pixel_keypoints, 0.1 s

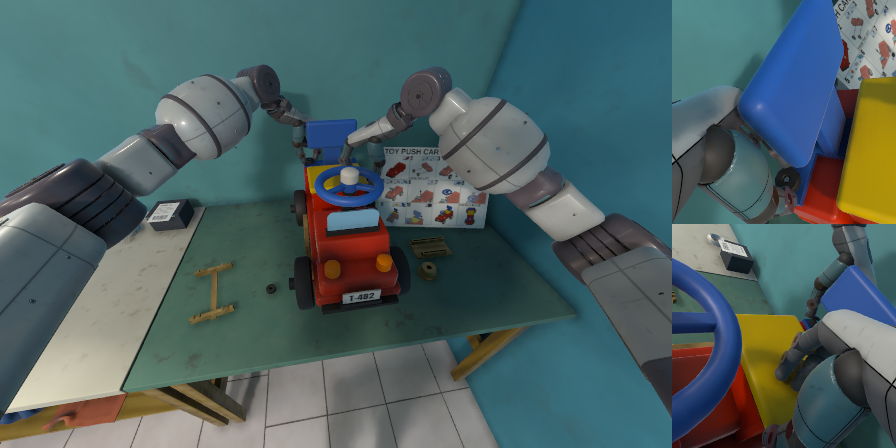R 71 -137 636, -2 74 67, -81 -41 42, 51, tips 21 22 153, 34 95 154, 9 93 154. L -92 -230 762, 6 78 63, -65 51 -56, 10, tips 17 -38 153, 29 -80 155, 9 -56 88. Base. Head -9 41. Camera 1415, 0 -75 -66

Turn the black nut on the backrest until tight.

R527369516536438508512425515t500500500i500500500m500502502 L467342505470400508474398500t495482497i504518495m500500499 B500500500 E499500
